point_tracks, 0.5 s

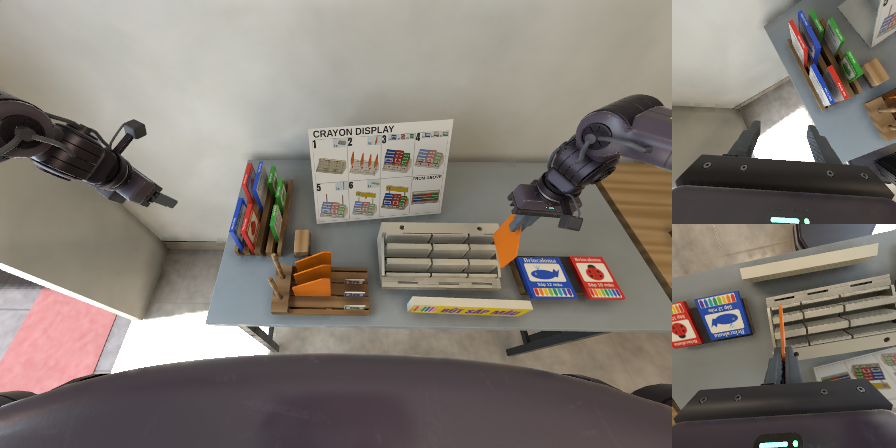R 426 5 645, 0 54 84, -99 -9 6, 3. L -397 -68 611, -1 18 98, 82 56 -10, 66. Base. Head 0 57. Camera 769, 0 -54 -84
0: (549.7, 192.9, 0.544)
1: (521.3, 225.6, 0.644)
2: (511.1, 224.7, 0.645)
10: (114.5, 173.0, 0.493)
11: (171.6, 203.0, 0.606)
12: (142.3, 181.6, 0.615)
base: (0.000, 0.000, 0.000)
head: (0.001, 0.999)

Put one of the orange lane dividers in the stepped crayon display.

0: (558.9, 192.5, 0.555)
1: (528.7, 224.2, 0.656)
2: (520.3, 224.0, 0.657)
10: (114.2, 173.1, 0.492)
11: (171.5, 203.0, 0.606)
12: (142.2, 181.7, 0.615)
